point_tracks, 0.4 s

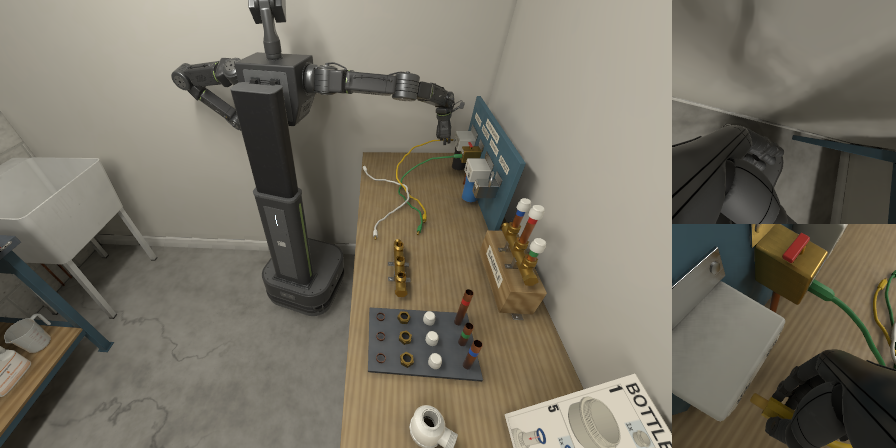R 538 -411 1510, 33 25 91, -9 97 -24, 11, tips 13 29 104, 19 54 105, 3 53 105, -8 36 47, -18 35 42. L -335 -428 1650, 88 46 -15, -1 -30 -95, 81, tips 13 10 103, 18 -89 104, 3 -90 105, -11 -90 102, -24 -88 86. Base. Camera 1723, -5 -75 -66
0: (445.9, 124.7, 1.401)
1: (446.1, 135.1, 1.513)
2: (446.1, 141.0, 1.506)
3: (0.013, 0.029, 0.104)
4: (0.019, 0.054, 0.105)
5: (0.003, 0.053, 0.105)
6: (-0.008, 0.036, 0.047)
7: (-0.018, 0.035, 0.042)
10: (252.8, 132.7, 1.668)
11: (269.7, 136.6, 1.602)
12: (273.6, 147.1, 1.697)
13: (0.013, 0.010, 0.103)
14: (0.018, -0.089, 0.104)
15: (0.003, -0.090, 0.105)
16: (-0.011, -0.090, 0.102)
17: (-0.024, -0.088, 0.086)
base: (0.000, 0.000, 0.000)

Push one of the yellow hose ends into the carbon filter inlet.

0: (447.8, 124.7, 1.400)
1: (447.9, 136.3, 1.511)
2: (447.9, 140.0, 1.506)
3: (0.018, 0.059, 0.088)
4: (0.017, 0.036, 0.099)
5: (0.004, 0.038, 0.097)
6: (-0.008, 0.035, 0.048)
10: (252.7, 132.7, 1.668)
11: (269.7, 136.7, 1.602)
12: (273.6, 147.1, 1.697)
